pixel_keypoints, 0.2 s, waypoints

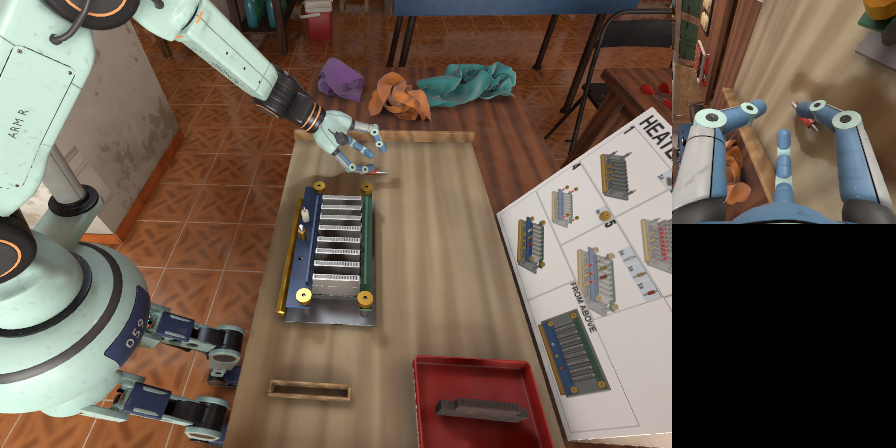R 84 -156 770, 81 40 42, -58 48 66, 38, tips 0 -32 146, 21 12 147, -21 12 147. Base. Camera 566, -3 -63 -77

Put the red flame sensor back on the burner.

R493367511541395513528415506t500500500i500500500m499500500 B500500500
